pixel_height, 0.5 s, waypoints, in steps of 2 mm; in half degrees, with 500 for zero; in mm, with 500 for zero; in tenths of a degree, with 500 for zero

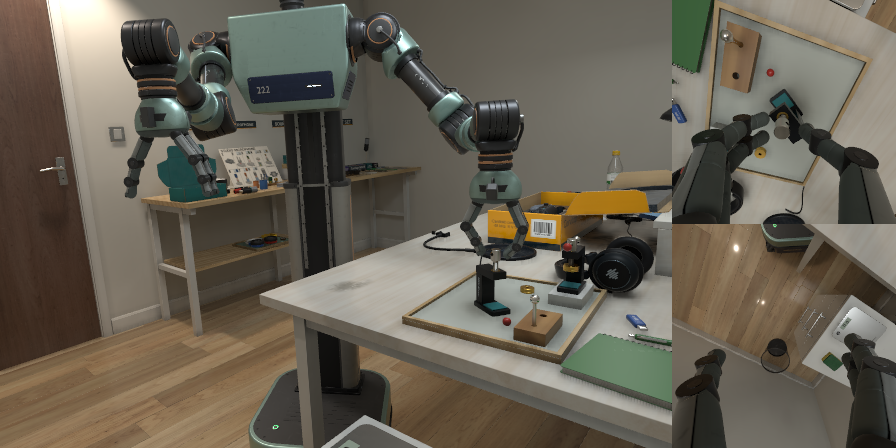R -287 71 769, 0 100 0, 98 0 -18, 126, tips 0 -75 146, 12 74 147, -12 74 147. L 284 223 824, 0 100 0, -90 0 44, 32, tips 0 25 145, 12 -24 146, -12 -24 147. Base. Camera 1108, -1 19 98, 100 6 0

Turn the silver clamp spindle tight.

R169187519 L494248443500375501492t500496500i500504500m500505500 B500500500
